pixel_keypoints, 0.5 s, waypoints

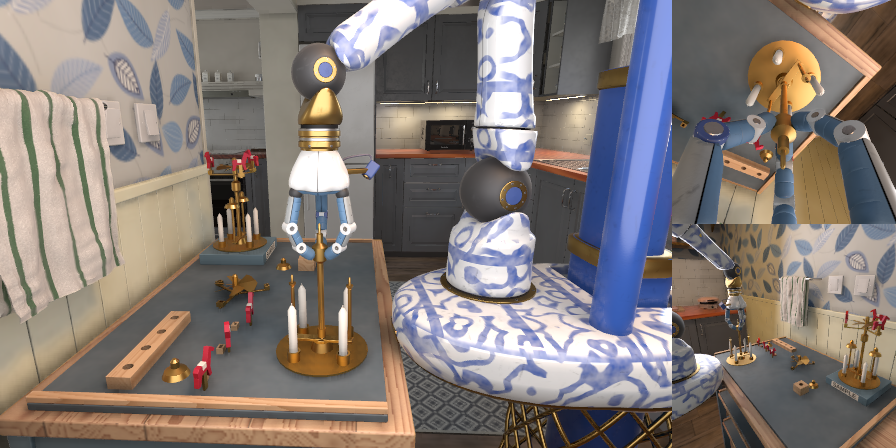R -24 38 607, 0 97 25, -2 25 -97, 18, tips 0 -17 145, 14 8 145, -15 9 145. Camera 1191, -1 -97 -25

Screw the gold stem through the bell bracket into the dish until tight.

R482417500490533478477537524t500516491i476488484m523486484
